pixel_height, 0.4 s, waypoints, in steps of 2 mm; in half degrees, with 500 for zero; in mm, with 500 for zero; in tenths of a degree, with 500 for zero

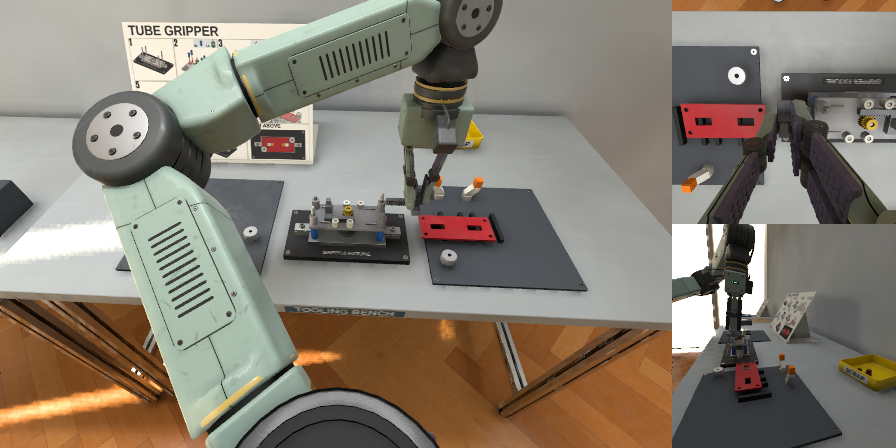R 131 336 378, 0 99 -10, -100 1 5, 11. Base. Camera 1320, 0 73 68, 100 0 0

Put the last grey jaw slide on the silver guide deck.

R370187488495500501496
